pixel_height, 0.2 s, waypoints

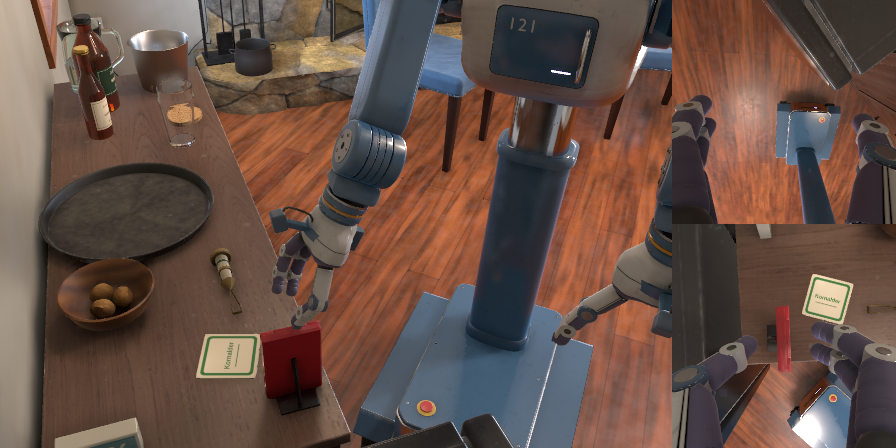R -56 601 631, -42 90 -15, -31 2 95, 50, tips 0 -34 145, 12 33 146, -12 33 146. L 326 526 468, 0 100 0, -90 0 44, 126, tips 0 75 145, 12 -74 147, -12 -74 147. Camera 781, 0 60 80, 100 0 0

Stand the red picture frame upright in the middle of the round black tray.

R292300181500500500499t500500500i500499500m500499500 L632355256500500500500
